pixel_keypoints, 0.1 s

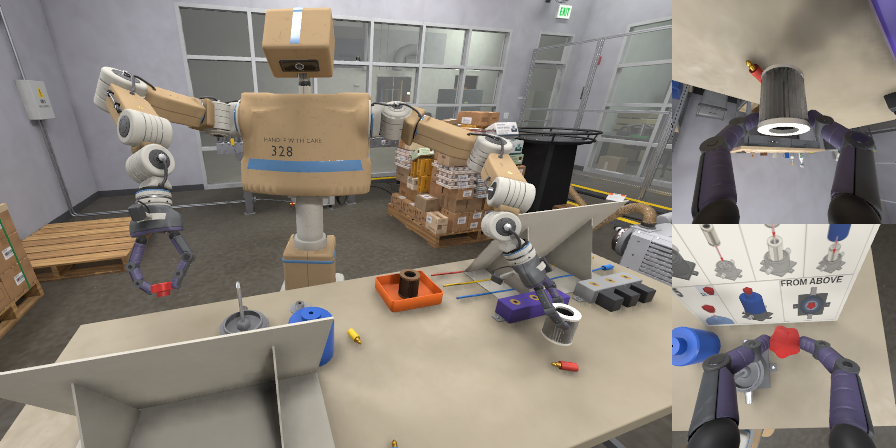R -323 113 567, 18 98 -13, -98 16 -13, 29, tips 0 -22 145, 0 23 145. L 498 200 668, 55 83 -5, 55 -32 78, 51, tips 0 34 146, 0 -34 146. Base. Camera 540, 0 -93 -37

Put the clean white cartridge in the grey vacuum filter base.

R321495500337586498317591502t500535481i500448464 L669555512701619488696636512t500478494i500531491 B500500500
